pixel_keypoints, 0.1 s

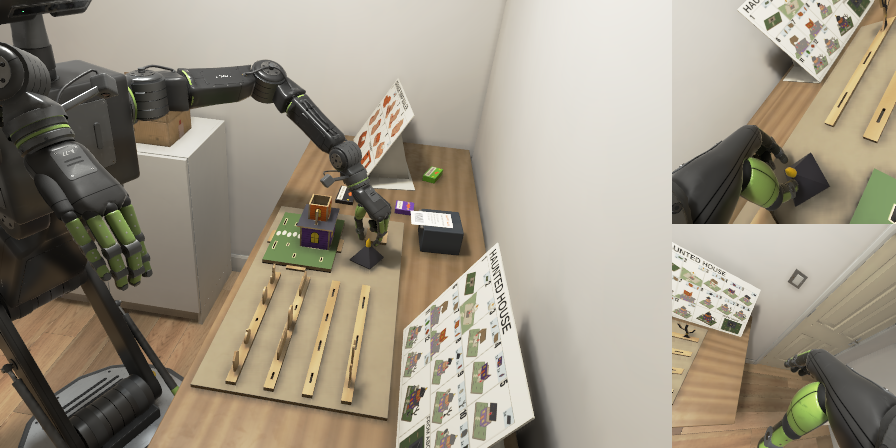R -277 34 639, -7 85 52, 83 34 -45, 96, tips 15 -12 123, 21 106 124, 4 106 125, -13 107 122, -28 104 102. L 86 38 1354, -7 85 52, -81 -35 46, 15, tips 15 -26 124, 15 -68 126, 6 -44 74, -10 -40 66, -22 -39 59. Base. Camera 806, 7 -85 -52

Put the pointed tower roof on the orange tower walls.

R257407500245516500305567500 L537464503524520504538529502t500500500i500500500m500500500r500500500l500500500 B500500500
